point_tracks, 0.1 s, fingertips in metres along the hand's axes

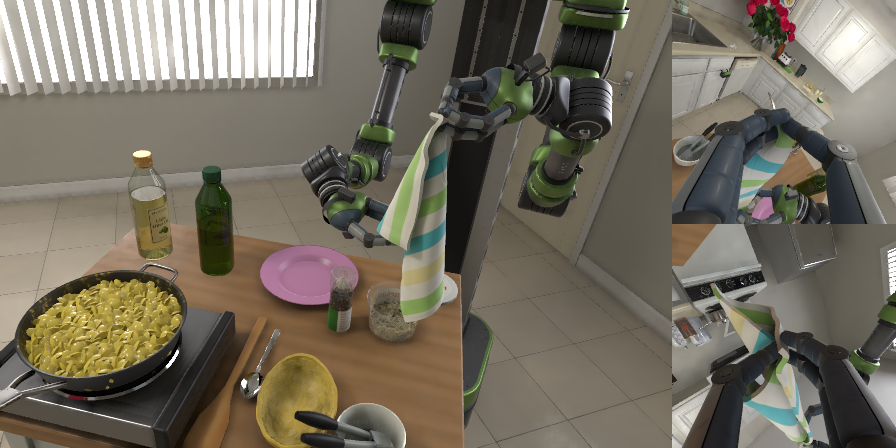R 114 22 892, 80 43 -41, 60 -59 55, 0, tips 0 -9 146, 12 4 147, -12 4 147. L 158 -154 701, -86 36 -36, -47 -83 29, 0, tips 0 6 143, 12 -2 143, -12 -9 146. Camera 725, 7 -85 -52
0: (344.2, 207.6, 0.941)
1: (395.1, 238.8, 0.887)
2: (400.9, 232.1, 0.897)
3 thumb: (0.000, -0.009, 0.146)
4 index: (0.012, 0.004, 0.147)
5 middle: (-0.012, 0.004, 0.147)
10: (508.5, 92.2, 0.744)
11: (442.6, 109.1, 0.704)
12: (450.1, 120.0, 0.698)
13 thumb: (0.000, 0.006, 0.143)
14 index: (0.012, -0.002, 0.143)
15 middle: (-0.012, -0.009, 0.146)

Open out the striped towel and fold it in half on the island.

0: (329.4, 199.2, 0.927)
1: (379.3, 235.0, 0.881)
2: (385.0, 229.6, 0.895)
3 thumb: (0.000, 0.021, 0.127)
4 index: (0.012, -0.020, 0.134)
5 middle: (-0.012, -0.020, 0.134)
10: (510.7, 93.3, 0.744)
11: (449.1, 117.1, 0.701)
12: (457.2, 128.3, 0.698)
13 thumb: (0.000, -0.002, 0.139)
14 index: (0.012, -0.001, 0.142)
15 middle: (-0.012, 0.001, 0.142)
